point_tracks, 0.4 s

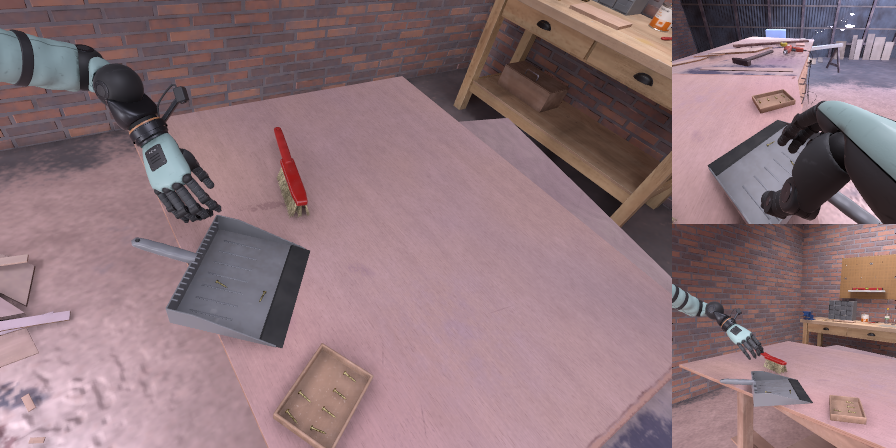R -240 -54 774, 42 51 75, 27 71 -65, 57, tips 15 11 124, 24 83 126, 5 83 125, -14 83 121, -36 83 110. Base. Camera 1536, 15 -67 -72
0: (162.5, 154.4, 0.684)
1: (207.7, 181.6, 0.799)
2: (210.7, 208.6, 0.749)
3: (0.015, 0.011, 0.124)
4: (0.024, 0.083, 0.126)
5: (0.005, 0.083, 0.125)
6: (-0.014, 0.083, 0.121)
7: (-0.036, 0.083, 0.110)
base: (0.000, 0.000, 0.000)

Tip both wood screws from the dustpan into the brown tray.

0: (139.2, 181.0, 0.683)
1: (197.0, 201.2, 0.789)
2: (189.9, 233.6, 0.744)
5: (0.005, 0.082, 0.125)
7: (-0.035, 0.083, 0.110)
